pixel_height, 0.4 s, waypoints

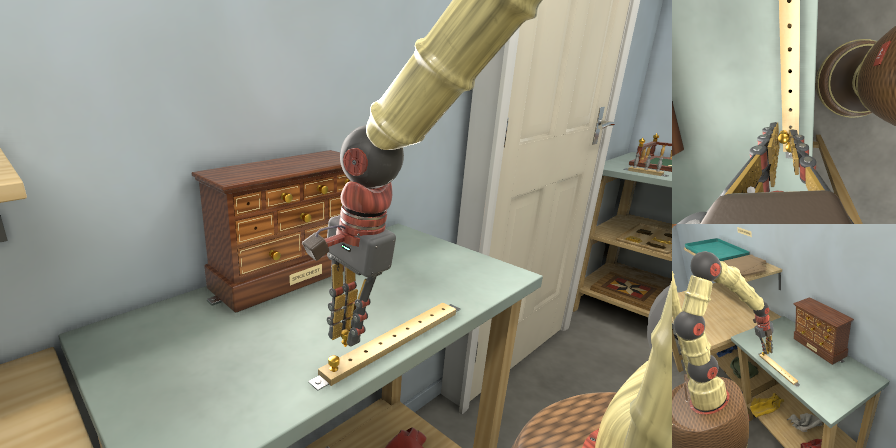R 19 395 589, -10 99 7, 65 12 -75, 16. Base. Camera 462, 0 35 94, 100 0 0

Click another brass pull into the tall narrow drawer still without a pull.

R324288115535494542492
